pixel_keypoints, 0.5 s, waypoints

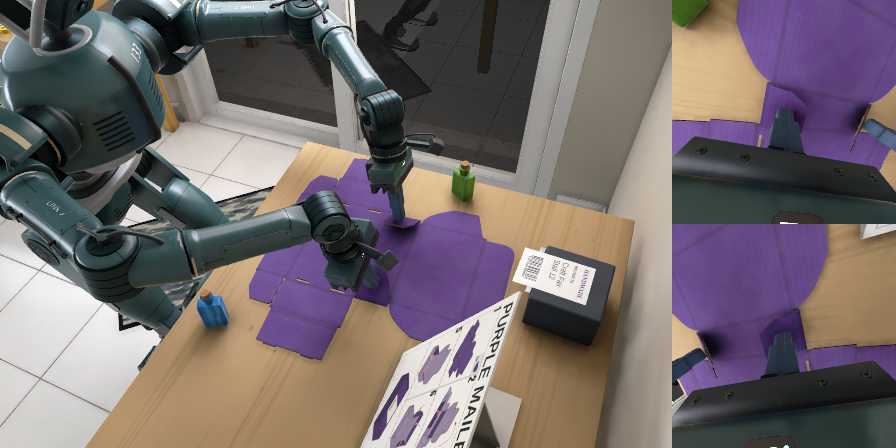R 61 99 1002, 37 52 77, -35 84 -41, 0. L 120 -21 1101, 19 84 51, -39 54 -75, 0. Base. Camera 852, -9 -66 -74

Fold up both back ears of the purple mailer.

R514525516538574512534588511 L549411497558496502562487501
